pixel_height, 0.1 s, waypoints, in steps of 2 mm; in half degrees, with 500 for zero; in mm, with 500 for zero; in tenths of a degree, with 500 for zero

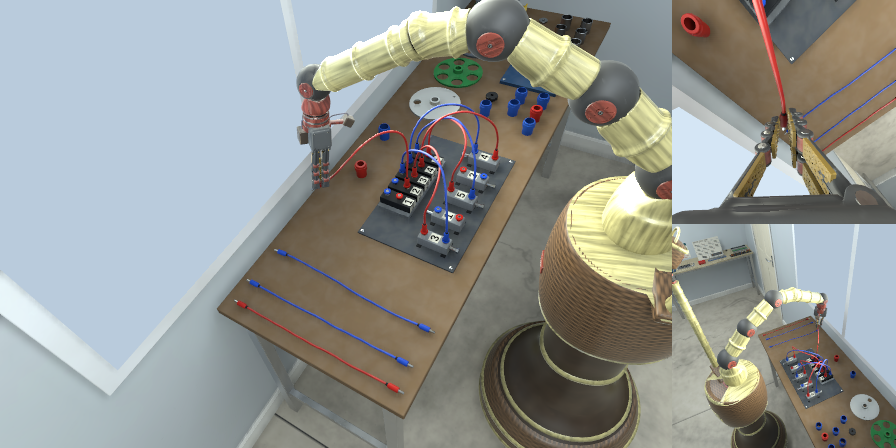R -154 947 915, -10 99 -14, 30 -10 -95, 12. Base. Camera 2012, -9 78 62, 99 11 0

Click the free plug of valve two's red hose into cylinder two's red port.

R324163548501509498488 B500501500
